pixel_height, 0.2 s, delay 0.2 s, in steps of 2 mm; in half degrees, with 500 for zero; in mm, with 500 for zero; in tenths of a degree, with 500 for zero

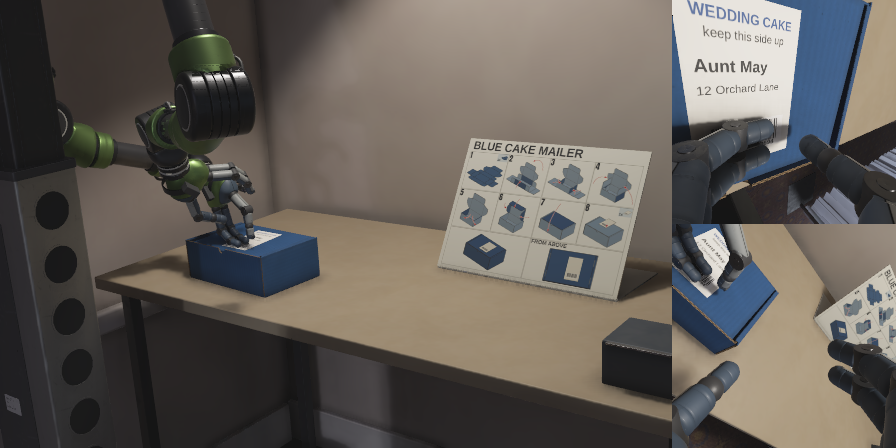R -234 418 1741, 66 56 51, 68 -73 -7, 70, tips 0 -44 146, 12 42 146, -12 43 146. L -238 533 1891, 41 83 -38, 61 -56 -57, 21, tips 0 21 146, 12 -17 145, -12 -18 146. Base. Camera 1423, -2 26 96, 100 7 0

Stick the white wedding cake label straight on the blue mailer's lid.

R232201502500500500501t500500500i500500500m500500500 L243237442500500500507t500500500i500492503m500493503 B500500500
